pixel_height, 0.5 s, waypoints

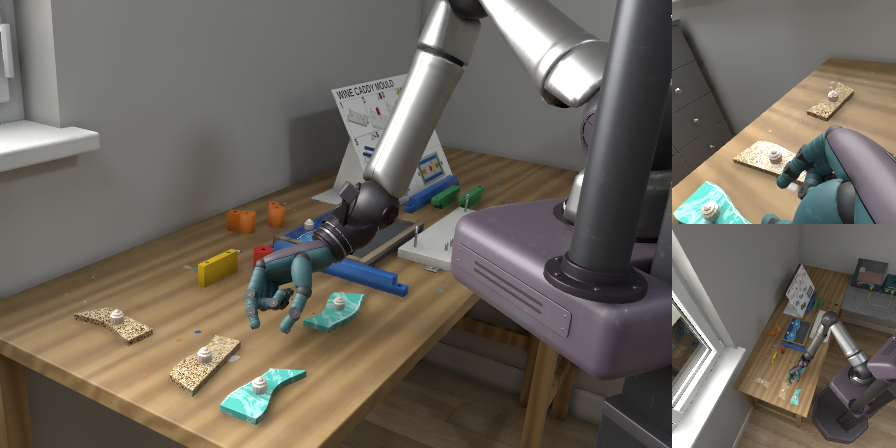R -61 463 850, -13 68 -72, -99 0 17, 15, tips 15 26 124, 16 68 126, 7 44 74, -10 41 66, -21 39 60. Camera 522, 2 35 94, 100 -6 0

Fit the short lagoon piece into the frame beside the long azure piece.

R262370033500499500501t500499500i500500500m500500499r500500500l500500500
